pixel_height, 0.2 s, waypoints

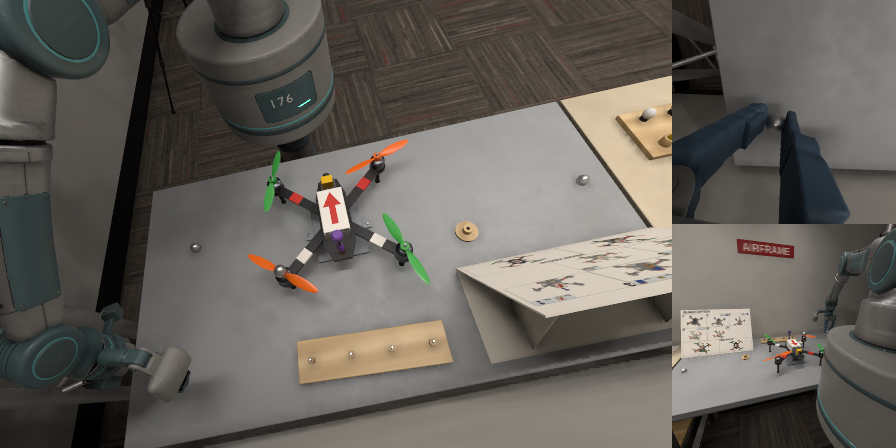R -423 616 32, 0 100 -1, 100 0 -7, 22. Base. Camera 684, -11 89 45, 99 12 0

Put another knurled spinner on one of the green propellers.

R141361117501500499479 B500500500
